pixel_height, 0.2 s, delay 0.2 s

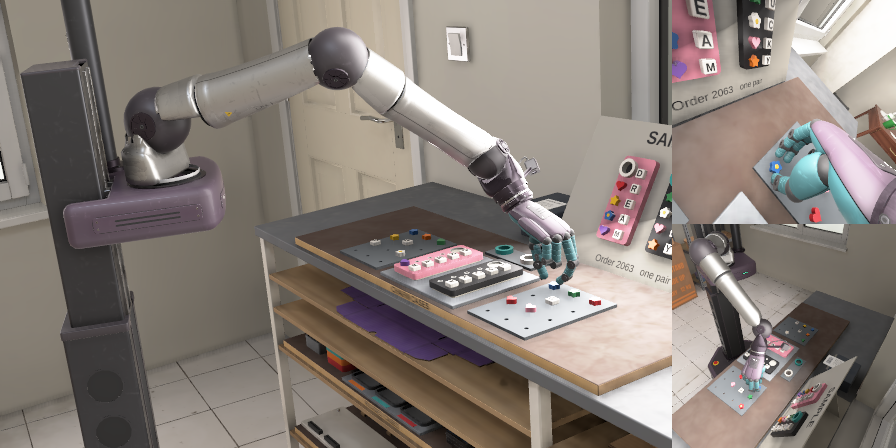R 327 588 1520, 0 100 0, 73 0 -68, 21, tips 14 29 124, 24 65 125, 6 65 126, -10 40 66, -21 39 60. Base. Camera 639, -3 29 96, 99 10 0

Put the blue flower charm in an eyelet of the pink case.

R554279039500500500501t500500500m500500500r500500500l501500499 B500500500
